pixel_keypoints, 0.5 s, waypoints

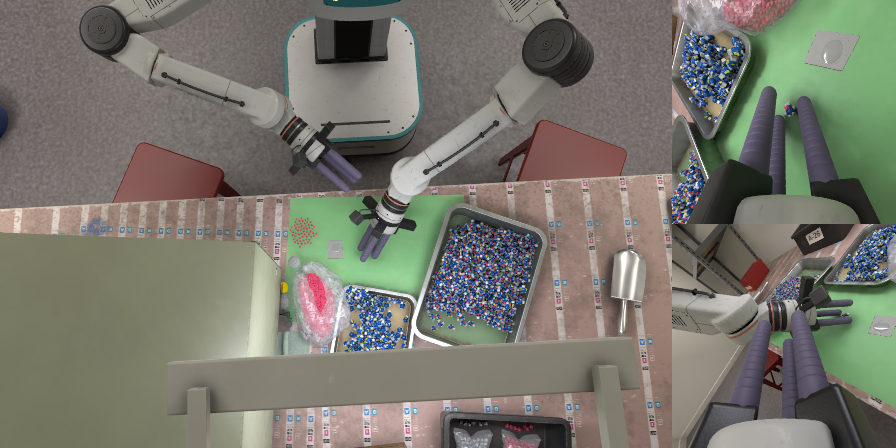R 36 -99 1271, 76 65 7, -61 74 -27, 30. L 77 73 1399, -37 74 56, -57 -65 50, 31. Camera 2159, 0 -18 -98

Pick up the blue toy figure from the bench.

R475382500 L549489500525534499535550501
